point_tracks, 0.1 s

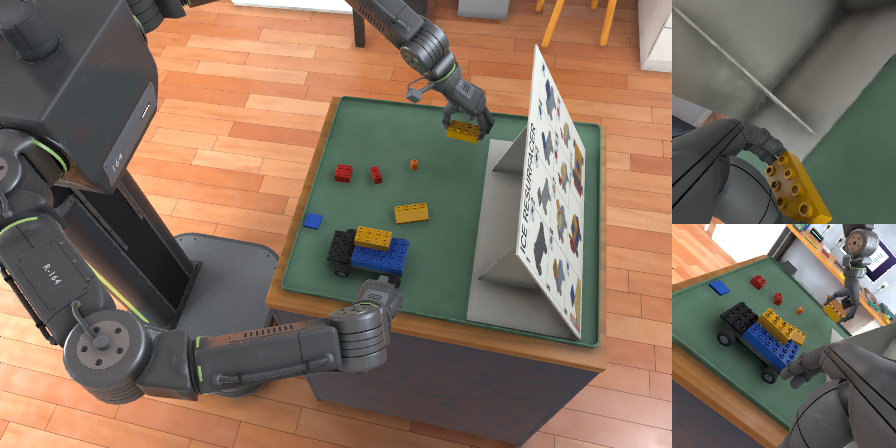R 58 148 887, 10 51 85, 27 -84 47, 76, tips 12 -5 104, 20 84 105, 5 83 105, -9 34 55, -18 32 50. L 263 -195 1137, 9 51 85, -91 -30 28, 59, tips 13 -5 105, 20 -76 105, 5 -76 105, -8 -35 47, -18 -35 43. Base. Camera 958, -10 -52 -85
0: (367.5, 283.7, 0.785)
1: (363.9, 343.1, 0.865)
2: (378.2, 288.4, 0.910)
3: (0.012, -0.005, 0.104)
4: (0.020, 0.084, 0.105)
5: (0.005, 0.083, 0.105)
6: (-0.009, 0.034, 0.055)
7: (-0.018, 0.032, 0.050)
10: (469.5, 85.5, 1.035)
11: (444.3, 123.1, 1.148)
12: (481.7, 132.7, 1.126)
13: (0.013, -0.005, 0.105)
14: (0.020, -0.076, 0.105)
15: (0.005, -0.076, 0.105)
16: (-0.008, -0.035, 0.047)
17: (-0.018, -0.035, 0.043)
base: (0.000, 0.000, 0.000)

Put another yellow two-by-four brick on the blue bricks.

0: (367.1, 283.9, 0.785)
1: (363.7, 343.2, 0.865)
2: (377.9, 288.5, 0.910)
4: (0.020, 0.083, 0.105)
5: (0.005, 0.084, 0.105)
10: (455.1, 96.1, 0.991)
11: (433.8, 135.4, 1.101)
12: (465.4, 143.1, 1.084)
13: (0.013, -0.024, 0.103)
14: (0.019, -0.067, 0.106)
15: (0.005, -0.066, 0.104)
17: (-0.018, -0.034, 0.043)
